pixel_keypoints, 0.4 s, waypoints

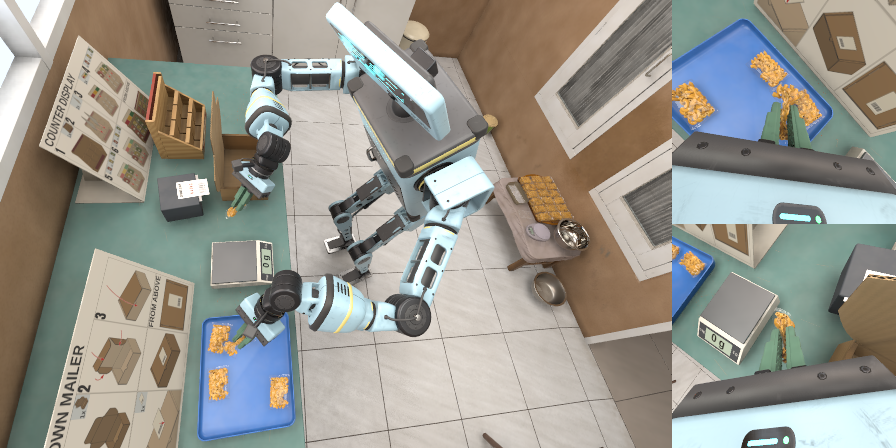R -290 -56 969, -57 74 35, -74 -65 15, 8. L -238 290 817, -61 68 41, -66 -72 21, 11. Base. Camera 987, 18 -46 -87

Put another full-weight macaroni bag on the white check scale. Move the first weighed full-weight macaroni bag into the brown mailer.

R417378546410434549400426546 L431585549399603555401616553 B500500500
